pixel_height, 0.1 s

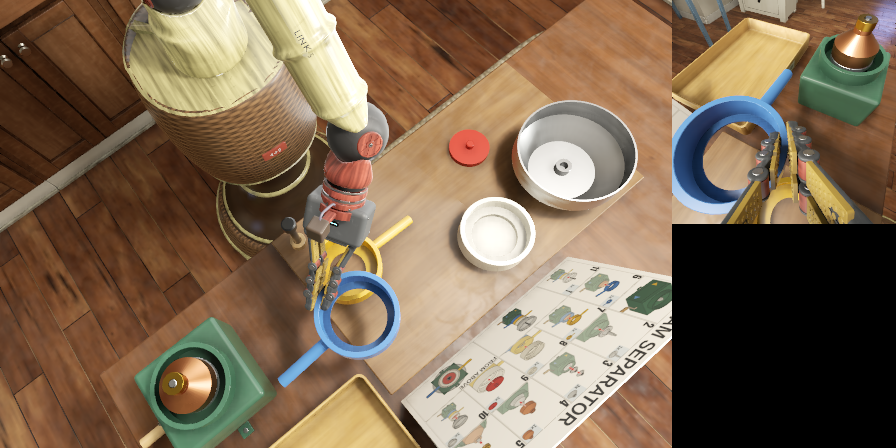R -104 759 154, -27 73 -63, -92 0 38, 8. Camera 939, -10 94 34, 99 11 0

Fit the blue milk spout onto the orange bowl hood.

R282305211500501501492
